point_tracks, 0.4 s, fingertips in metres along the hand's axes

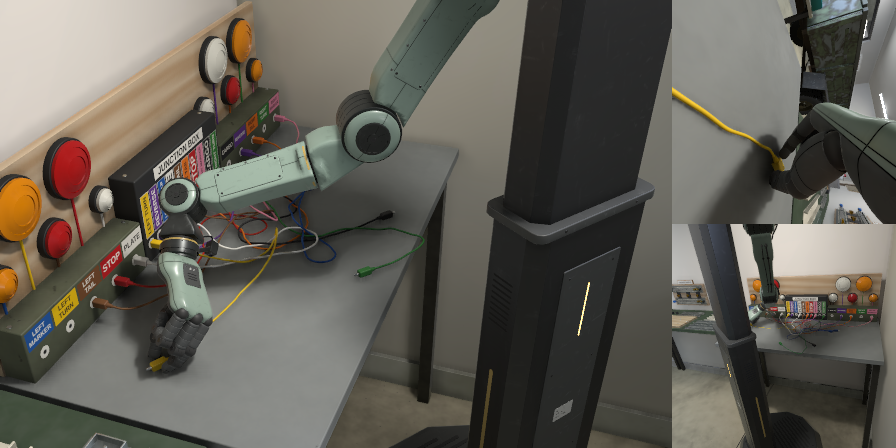R -286 218 1270, -49 87 7, 63 41 -66, 11, tips 20 35 149, 21 77 150, 8 52 89, -13 48 80. Base. Camera 880, -1 -84 -54
0: (196.8, 292.3, 1.261)
1: (157.5, 349.9, 1.280)
2: (166.4, 359.8, 1.259)
3 thumb: (0.020, 0.035, 0.149)
4 index: (0.021, 0.077, 0.150)
5 middle: (0.008, 0.052, 0.089)
6 ring: (-0.013, 0.048, 0.080)
base: (0.000, 0.000, 0.000)

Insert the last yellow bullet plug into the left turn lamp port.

0: (196.7, 292.4, 1.261)
1: (158.8, 351.6, 1.277)
2: (164.9, 358.2, 1.263)
3 thumb: (0.019, 0.042, 0.149)
4 index: (0.022, 0.070, 0.150)
